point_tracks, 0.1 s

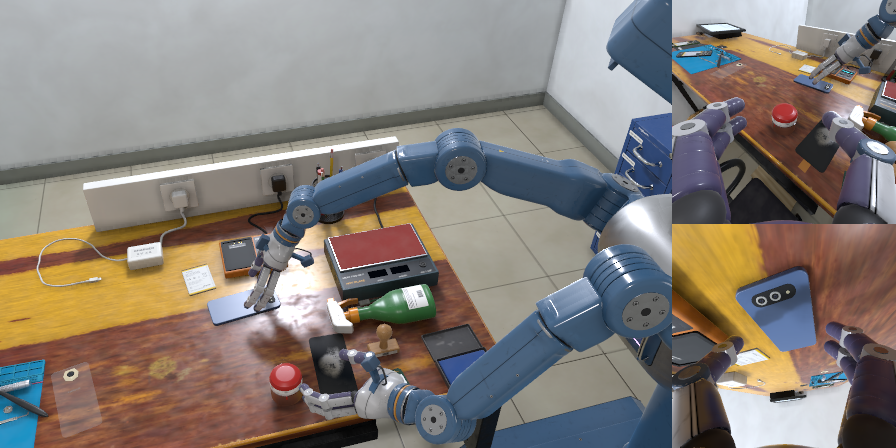R -180 138 1419, -50 74 45, 11 57 -81, 91, tips 0 -55 146, 12 54 147, -12 54 147. L -13 259 1109, -75 -13 65, 61 -51 61, 86, tips 0 52 146, 12 -51 147, -12 -51 147. Camera 1061, -1 -77 -64
0: (278.1, 246.4, 1.365)
1: (252.6, 270.0, 1.464)
2: (253.1, 303.1, 1.373)
3: (0.000, -0.055, 0.146)
4: (0.012, 0.054, 0.147)
5: (-0.012, 0.054, 0.147)
10: (383.2, 394.8, 1.031)
11: (345.8, 354.3, 1.141)
12: (307.7, 394.7, 1.077)
13: (0.000, 0.052, 0.146)
14: (0.012, -0.051, 0.147)
15: (-0.012, -0.051, 0.147)

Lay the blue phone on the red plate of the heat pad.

0: (275.2, 250.5, 1.366)
1: (244.8, 274.1, 1.458)
2: (248.7, 307.2, 1.367)
4: (0.012, 0.054, 0.146)
10: (383.3, 395.0, 1.031)
11: (346.0, 354.5, 1.141)
12: (307.7, 394.9, 1.077)
13: (0.000, 0.053, 0.146)
